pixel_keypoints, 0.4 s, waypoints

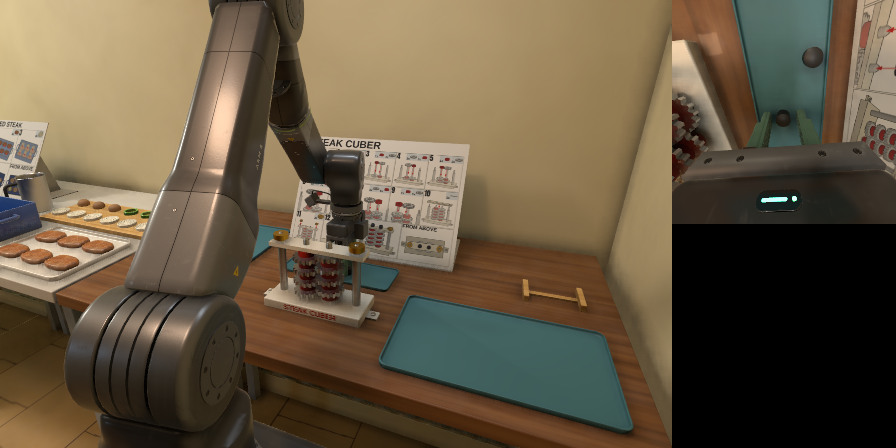R 24 95 903, 1 93 36, 41 -34 85, 35. Base. Camera 443, -1 -93 -37

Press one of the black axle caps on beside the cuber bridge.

R510487500508565512512558488 B500500500
